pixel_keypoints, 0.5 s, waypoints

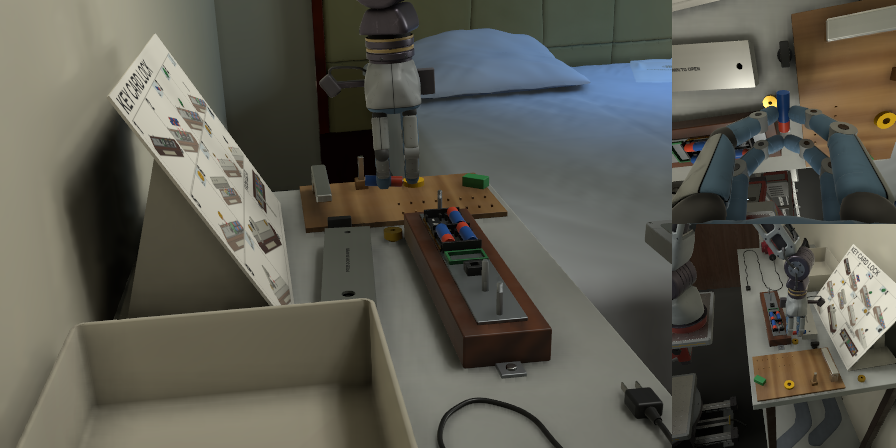R 80 -65 1060, 8 93 35, 4 -35 93, 9, tips 19 -12 146, 18 13 146, -18 6 144, -18 -7 144. Camera 1205, -5 -93 -36

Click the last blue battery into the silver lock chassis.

R581279442579429443592425428t500505497i500491497m500498499r500502499
